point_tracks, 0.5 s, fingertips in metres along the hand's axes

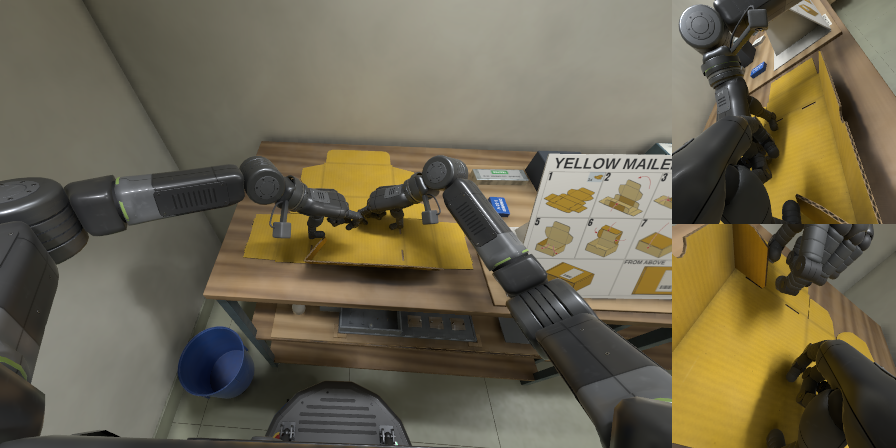R 111 5 726, -3 60 80, -97 -20 12, 35, tips 13 13 113, 15 82 116, 6 44 75, -10 40 66, -21 39 60. L 0 22 640, 14 58 80, -97 25 -2, 30, tips 16 -16 107, 16 -78 107, 6 -44 74, -10 -40 66, -22 -39 60. Base. Head 2 50. Camera 1401, 0 -62 -79
0: (385.6, 193.6, 0.630)
1: (388.0, 227.2, 0.723)
2: (367.2, 223.0, 0.729)
3 thumb: (0.013, 0.013, 0.113)
4 index: (0.015, 0.082, 0.116)
5 middle: (0.006, 0.044, 0.075)
6 ring: (-0.010, 0.040, 0.066)
7 little: (-0.021, 0.039, 0.060)
10: (326.4, 198.1, 0.544)
11: (324.2, 235.2, 0.640)
12: (345.3, 229.6, 0.641)
13 thumb: (0.016, -0.016, 0.107)
14 index: (0.016, -0.078, 0.107)
15 middle: (0.006, -0.044, 0.074)
16 ring: (-0.010, -0.040, 0.066)
17 little: (-0.022, -0.039, 0.060)
base: (0.000, 0.000, 0.000)
head: (0.030, 0.881)

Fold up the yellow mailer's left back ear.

0: (384.2, 200.4, 0.645)
1: (390.4, 233.5, 0.734)
2: (365.7, 228.9, 0.744)
3 thumb: (0.016, 0.007, 0.114)
4 index: (0.015, 0.092, 0.118)
6 ring: (-0.010, 0.040, 0.065)
10: (297.8, 166.6, 0.575)
11: (301.5, 206.6, 0.670)
12: (321.0, 199.0, 0.674)
13 thumb: (0.015, -0.016, 0.107)
15 middle: (0.006, -0.043, 0.074)
17 little: (-0.021, -0.039, 0.060)
